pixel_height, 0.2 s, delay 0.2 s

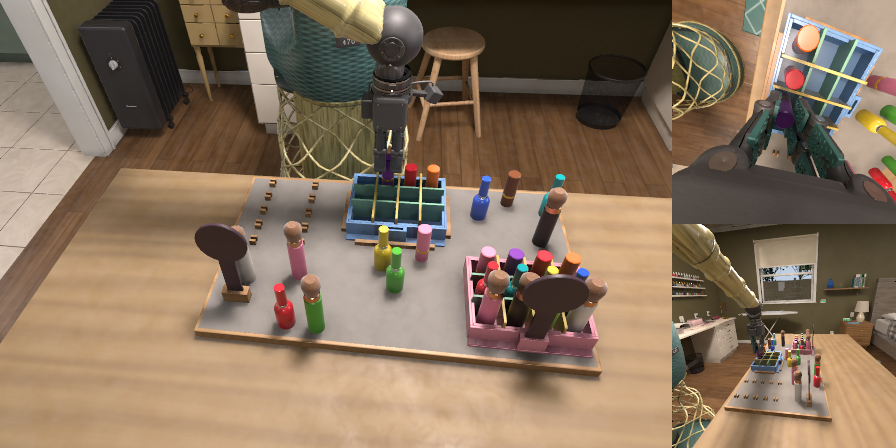R 71 561 699, 0 100 0, -14 0 -99, 19. Camera 679, -3 72 69, 100 5 0

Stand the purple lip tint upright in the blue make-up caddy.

R387166096500500500496
